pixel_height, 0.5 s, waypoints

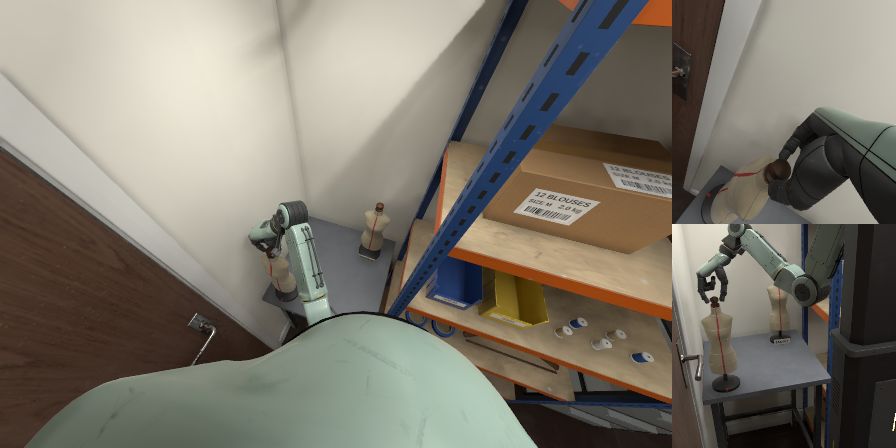R -239 699 418, 0 100 0, -94 0 35, 20, tips 19 30 149, 22 83 150, 8 53 84, -13 51 75. Base. Head 21 52. Camera 1085, 0 79 61, 100 0 0

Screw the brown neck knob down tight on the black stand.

R269249386500500500480t487516499i514484499m500500499r500500500 B500500500
